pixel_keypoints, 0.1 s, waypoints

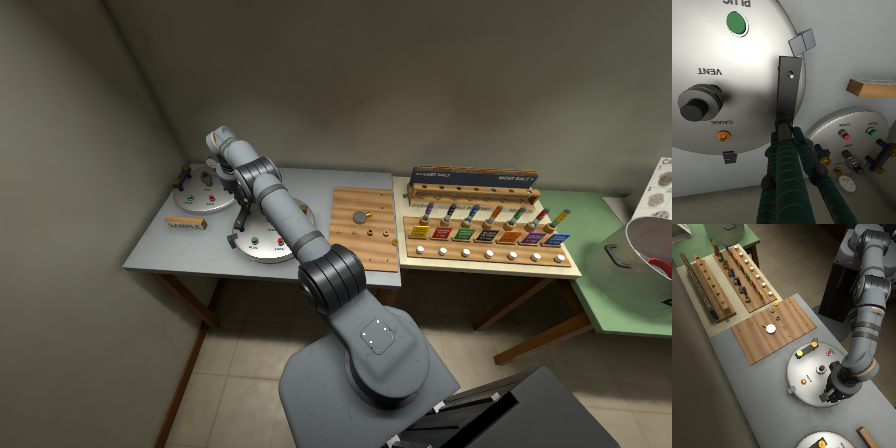R -349 -79 997, -10 51 85, -75 53 -40, 25. Base. Head -28 51. Camera 837, 0 -63 -78

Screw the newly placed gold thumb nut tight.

R401438501416463503402473499 B500500500 E502500
